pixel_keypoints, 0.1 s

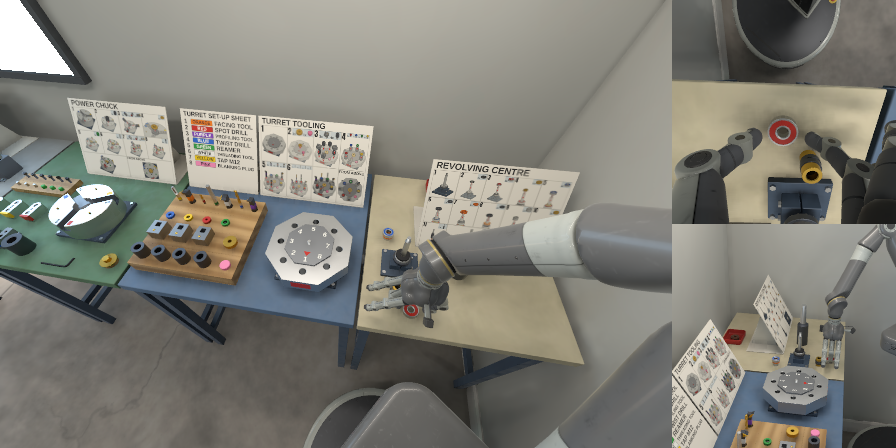R 220 236 762, 0 61 79, -98 -14 11, 57, tips 0 -42 176, 30 125 157, 0 39 178, -30 124 157. Base. Head 46 52. Camera 1637, 0 -62 -79

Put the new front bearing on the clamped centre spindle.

R585596514587625513563619512t500503500i500499500m500495500r500500501 B500500500
